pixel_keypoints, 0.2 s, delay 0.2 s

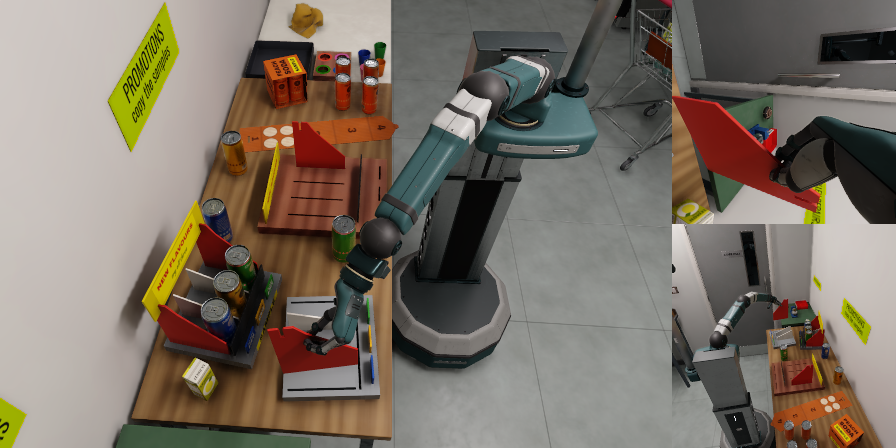R -45 221 940, -72 48 50, 11 79 -60, 1, tips 15 38 124, 24 54 126, 6 54 125. Base. Camera 2110, -1 -62 -78

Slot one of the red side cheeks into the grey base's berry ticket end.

R514650566472677563473687567t501506498i499495498m500497499 B500500500
